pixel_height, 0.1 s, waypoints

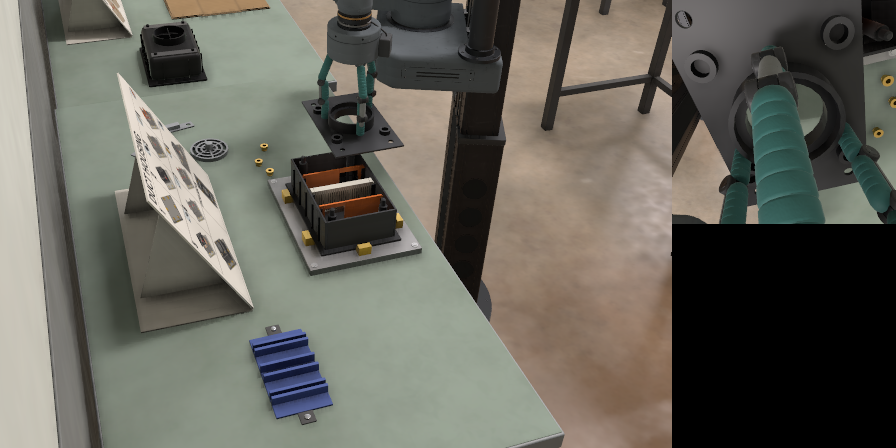R 50 845 1442, 1 100 1, -66 1 -75, 90. Base. Camera 998, 1 61 79, 100 -2 0

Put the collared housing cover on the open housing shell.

R357129144499499500490 B500500500
